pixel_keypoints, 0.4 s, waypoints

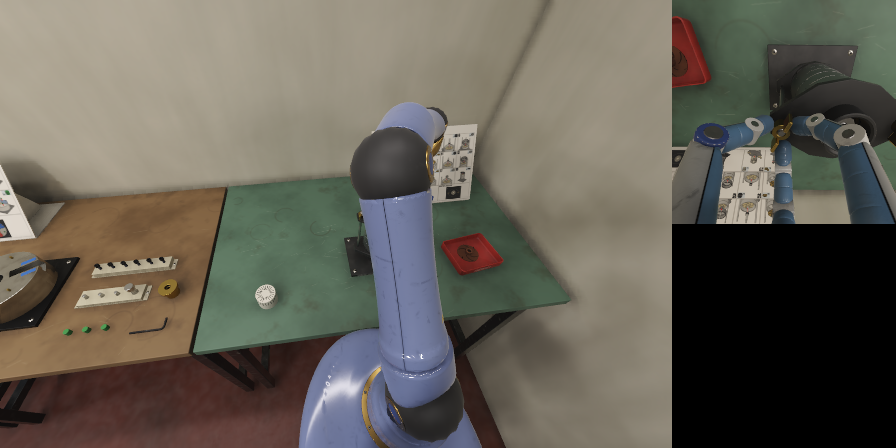R 202 -50 747, 0 66 76, -93 -28 24, 20, tips 0 -20 146, 15 8 145, -16 8 145. Base. Head -9 49. Camera 1618, 0 -66 -75

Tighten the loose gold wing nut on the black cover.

R580416456587475453554461471t500474500i525515502m475515501 B500500500
